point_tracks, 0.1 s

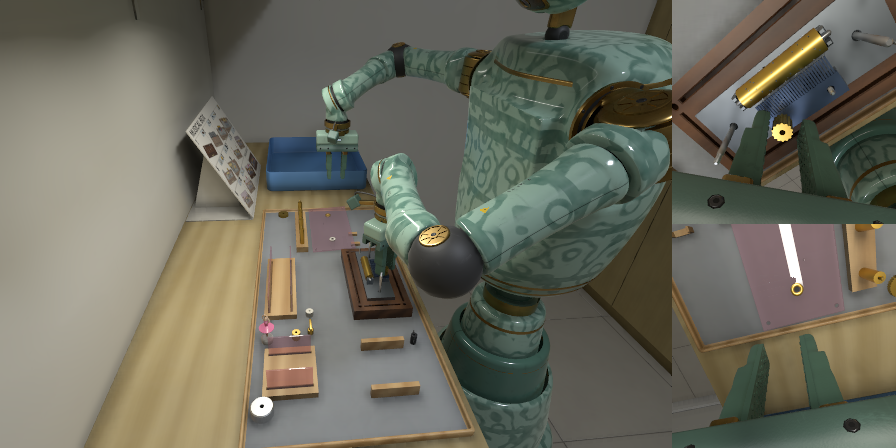R 0 -141 1122, -3 87 49, -99 2 -10, 27. L 106 92 857, -2 87 49, 71 -33 62, 24. Base. Camera 570, 3 -87 -49
0: (336.2, 131.2, 1.064)
1: (343.0, 172.9, 1.125)
2: (326.6, 173.1, 1.120)
10: (389.2, 216.5, 0.799)
11: (390.6, 261.5, 0.871)
12: (377.8, 269.6, 0.844)
base: (0.000, 0.000, 0.000)

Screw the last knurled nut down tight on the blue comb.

0: (336.2, 131.2, 1.063)
1: (343.0, 172.9, 1.125)
2: (326.6, 173.1, 1.120)
10: (389.2, 214.5, 0.797)
11: (391.4, 259.3, 0.870)
12: (377.0, 268.3, 0.840)
